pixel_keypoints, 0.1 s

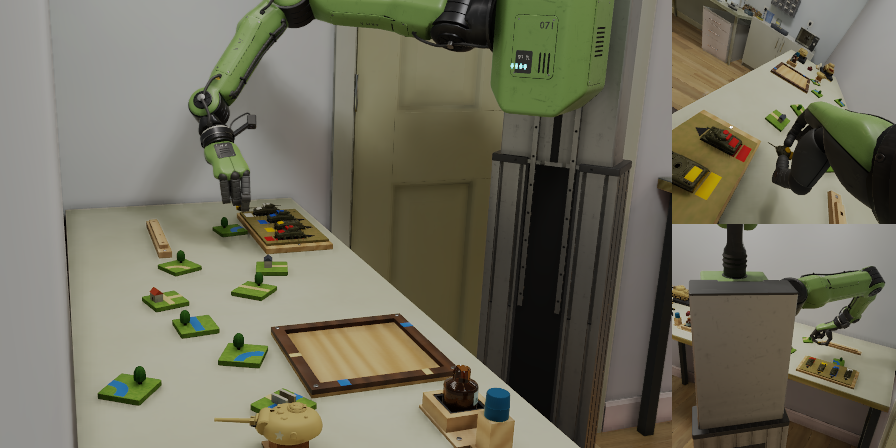R -178 -21 1516, 11 97 22, 33 18 -93, 7, tips 18 31 107, 18 61 107, 6 45 63, -10 43 56. Base. Camera 463, 3 -96 -27

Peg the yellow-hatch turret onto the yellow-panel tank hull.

R409395498418485499421488503t500504498i501494497m500500500r500500500 B500500500
